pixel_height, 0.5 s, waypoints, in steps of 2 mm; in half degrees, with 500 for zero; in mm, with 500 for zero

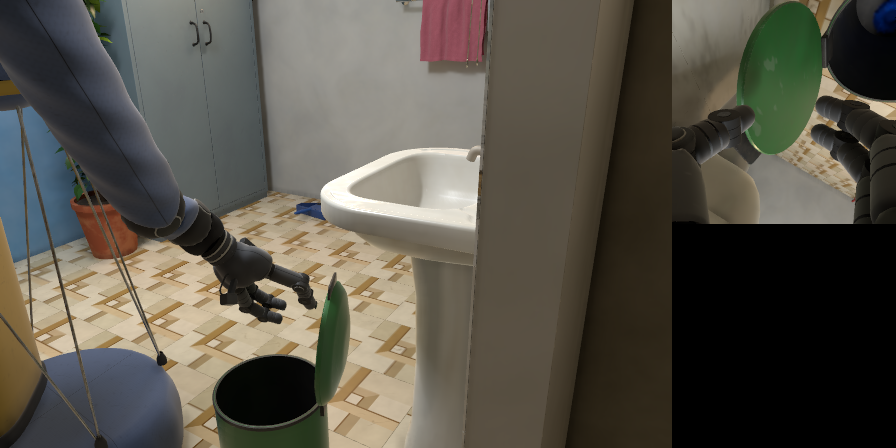R -101 493 867, 56 77 31, -81 42 41, 56, tips 0 -40 176, 15 39 178, -15 39 178. Camera 1084, -1 36 93, 100 3 0

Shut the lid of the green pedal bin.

R323315283502500500501t500500500i500501500m500500500
